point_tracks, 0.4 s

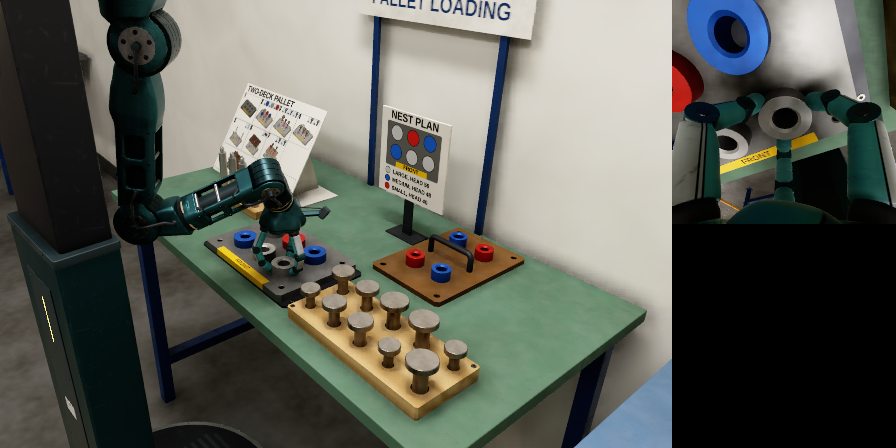R -116 89 1281, -2 89 45, -32 42 -85, 48, tips 0 -31 152, 29 17 152, -28 16 152. Base. Camera 1511, 1 -90 -45
0: (281.5, 214.3, 1.227)
1: (288.8, 255.7, 1.309)
2: (276.6, 270.3, 1.252)
3: (0.000, -0.031, 0.152)
4: (0.029, 0.017, 0.152)
5: (-0.028, 0.016, 0.152)
base: (0.000, 0.000, 0.000)

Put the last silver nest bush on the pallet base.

0: (281.4, 214.2, 1.226)
1: (288.9, 255.5, 1.310)
2: (276.5, 270.3, 1.251)
3: (0.000, -0.033, 0.152)
4: (0.030, 0.017, 0.152)
5: (-0.029, 0.016, 0.152)
